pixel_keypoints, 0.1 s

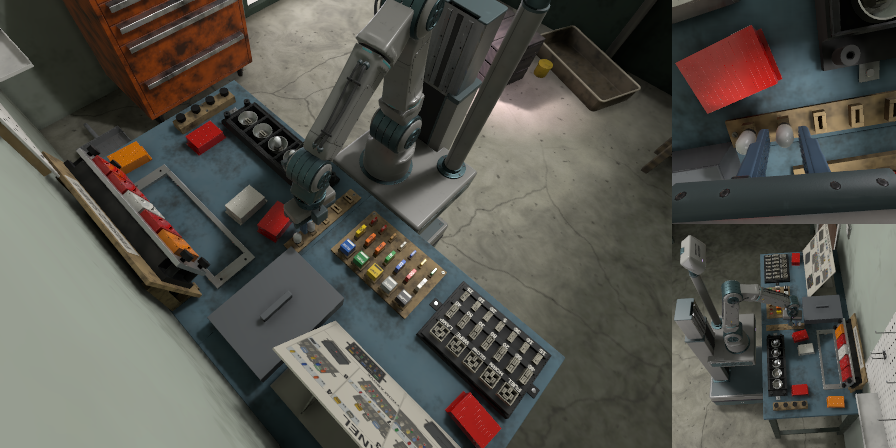R -62 0 936, -4 47 88, 77 -55 33, 32. Base. Camera 873, 5 -47 -88

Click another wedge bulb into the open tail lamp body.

R473460500469503504478494496 B500500500
